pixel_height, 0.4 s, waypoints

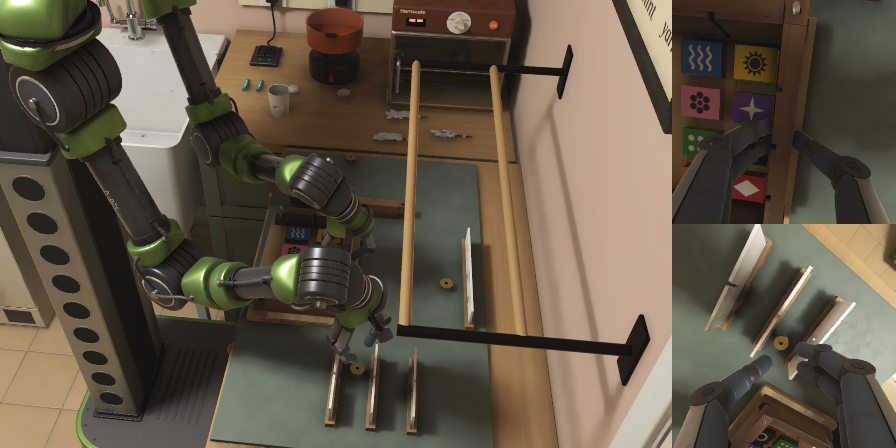R 47 984 722, 0 100 0, -83 0 -56, 25, tips 0 -22 145, 12 21 146, -12 21 147. L 28 1029 980, -5 98 18, 99 7 -10, 14, tips 0 14 144, 12 -16 146, -12 -16 146. Base. Camera 1091, 0 69 72, 100 -1 0

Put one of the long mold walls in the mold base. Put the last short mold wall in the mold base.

R358345107t500500500i500500500m500500500 L346255058500500500486t500479490i500522490m500521491 B500500500
